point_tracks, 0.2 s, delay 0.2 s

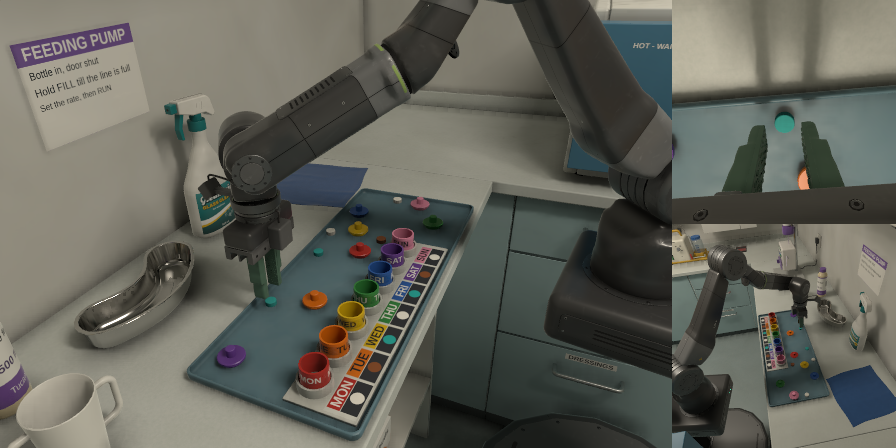R -104 91 763, 5 87 49, 43 -46 78, 27. Camera 1371, -5 -87 -49
0: (256.9, 213.3, 0.704)
1: (258.4, 290.9, 0.745)
2: (274.8, 274.2, 0.781)

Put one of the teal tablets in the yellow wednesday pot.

0: (259.1, 226.2, 0.715)
1: (260.5, 302.0, 0.755)
2: (276.6, 284.9, 0.792)
